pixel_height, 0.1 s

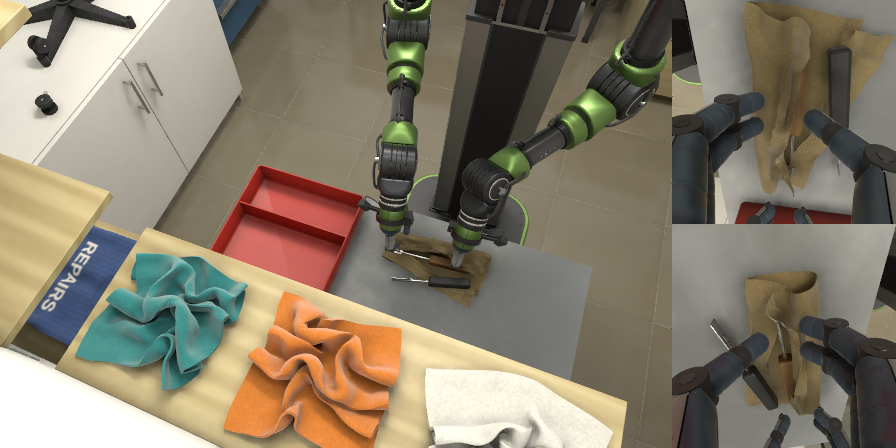R 69 1098 560, 15 99 3, 37 -8 92, 24, tips 0 -21 145, 12 20 147, -12 20 147. L 209 1102 518, -1 100 8, -38 7 -92, 31, tips 0 25 145, 12 -24 147, -12 -23 147. Base. Camera 1183, -7 88 48, 100 8 0

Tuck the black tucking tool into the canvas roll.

R397237080496500500501t500500500i500500500m500500500 L456250075496500501501t500500500i500500500m500500500 B500500500
